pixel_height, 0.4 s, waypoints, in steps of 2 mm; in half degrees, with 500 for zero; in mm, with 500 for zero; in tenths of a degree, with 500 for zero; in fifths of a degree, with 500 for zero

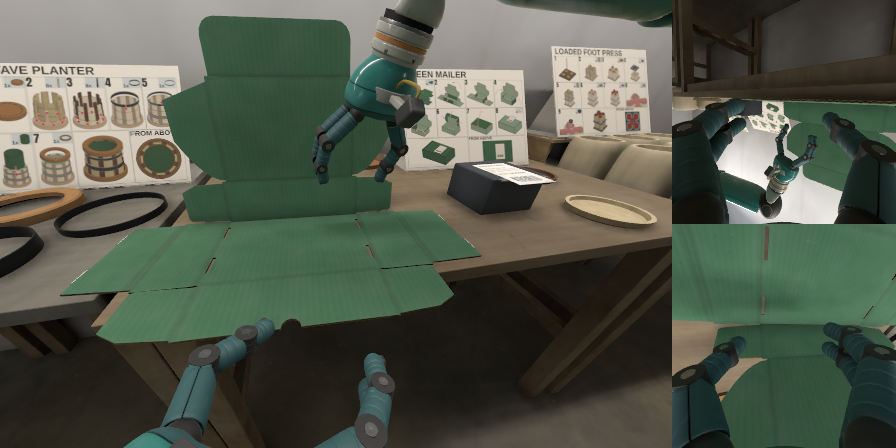R 27 110 340, -26 94 22, -92 -18 -34, 84, tips 0 -51 145, 12 50 147, -12 50 146. L -22 189 102, 37 37 85, -92 -1 40, 85, tips 0 51 146, 12 -50 146, -12 -51 147. Base. Head -15 31. Camera 994, 0 52 86, 100 0 0

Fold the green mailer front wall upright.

R318197420511532486501t500499500i500500500m500500500 L309356402500500500501t500500500i500499500m500500500 E501500
